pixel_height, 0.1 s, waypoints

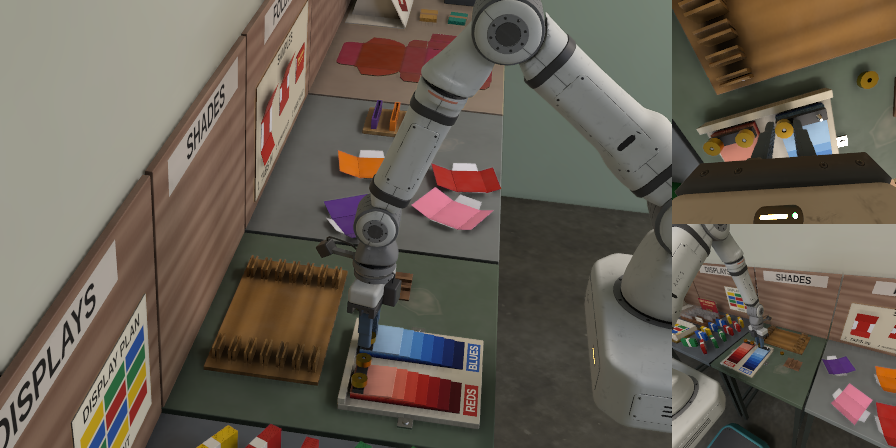R 107 1015 1357, 0 100 0, 35 0 94, 26. Base. Camera 1067, 3 51 86, 100 -5 0

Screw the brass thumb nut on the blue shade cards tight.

R368333052500501500474 B500500500
